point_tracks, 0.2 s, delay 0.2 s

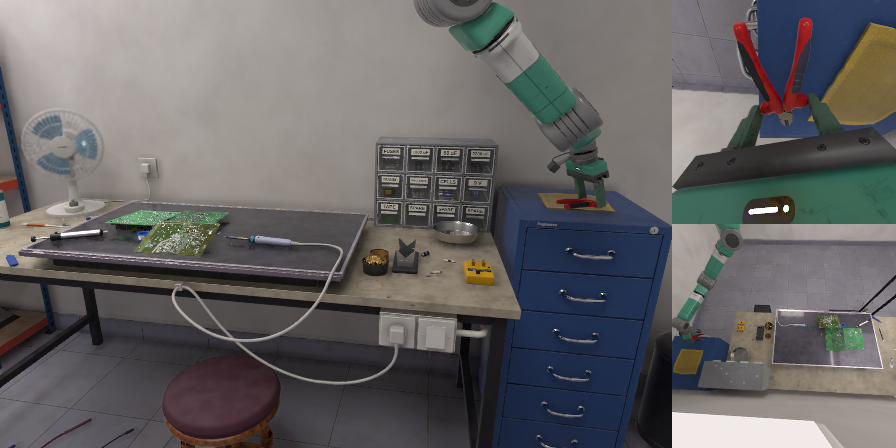R 724 -68 1307, 34 87 35, -18 -30 94, 64. Base. Camera 1236, 0 -95 -31
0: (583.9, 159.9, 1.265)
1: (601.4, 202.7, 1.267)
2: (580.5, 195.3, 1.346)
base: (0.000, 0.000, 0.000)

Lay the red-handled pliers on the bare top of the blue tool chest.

0: (578.8, 170.2, 1.302)
1: (593.9, 212.0, 1.303)
2: (578.9, 205.0, 1.374)
